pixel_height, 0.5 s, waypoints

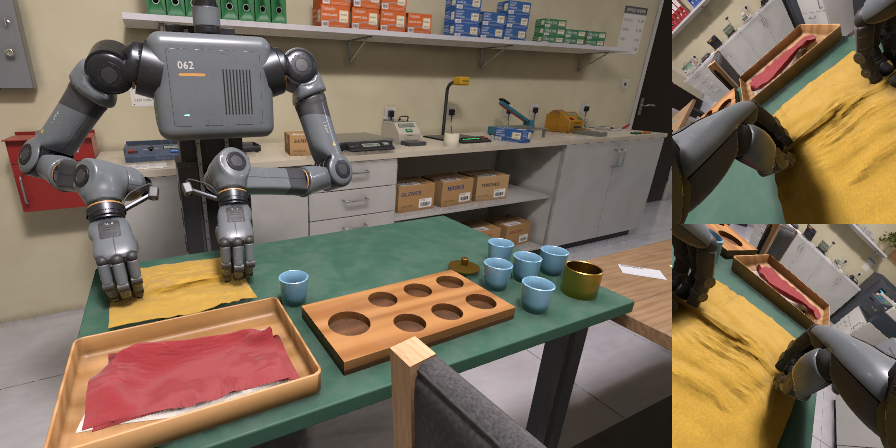R -376 365 653, 6 100 0, 46 -2 -89, 6, tips 17 36 123, 25 59 124, 6 59 124, -13 57 121. L -213 364 726, -5 100 -1, -36 0 93, 10, tips 17 -34 124, 25 -60 125, 6 -60 125, -14 -60 121. Base. Camera 381, 0 34 94, 100 -1 0

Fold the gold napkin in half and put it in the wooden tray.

R132289015500500500494t501509498i500495498m500499500r500498500 L229272016500500500496t500498500i500502500m500503500r500503500 B500500500
